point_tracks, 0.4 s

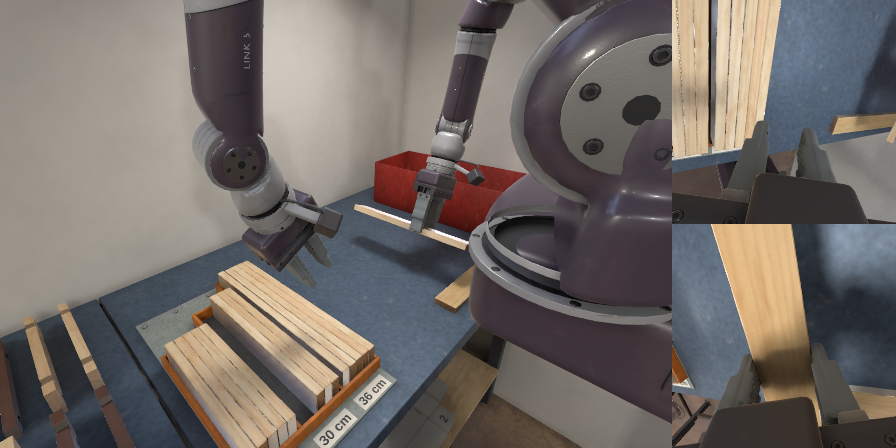R 196 6 772, -26 95 18, 66 4 75, 46. L -33 66 512, 35 63 70, 61 -71 34, 28. Base. Camera 456, -2 -90 -44
0: (438.2, 173.7, 0.751)
1: (414.6, 225.0, 0.747)
2: (428.5, 225.9, 0.797)
10: (275.6, 215.6, 0.428)
11: (323.1, 255.2, 0.520)
12: (302.6, 279.6, 0.503)
base: (0.000, 0.000, 0.000)

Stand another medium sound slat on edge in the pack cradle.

0: (443.9, 185.6, 0.659)
1: (412.5, 238.6, 0.635)
2: (423.6, 245.5, 0.678)
10: (321.8, 197.9, 0.451)
11: (367.7, 222.9, 0.546)
12: (352.5, 248.7, 0.537)
